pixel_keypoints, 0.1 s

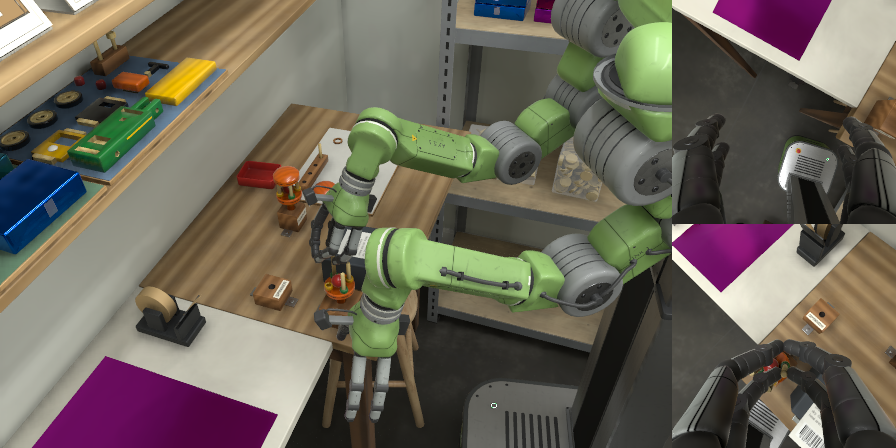R -18 57 1165, -33 81 48, -39 -58 71, 0, tips 18 -7 146, 18 7 146, -18 10 147, -18 -10 148. L 34 233 982, -19 75 64, -8 -66 75, 126, tips 18 74 147, 18 -74 147, -18 -74 147, -18 74 147. Base. Camera 979, -7 -74 -66

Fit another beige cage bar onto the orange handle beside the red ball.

R511469503493554501488541505t500502499i500497499m500492497r500508497 L538645500 B500500500
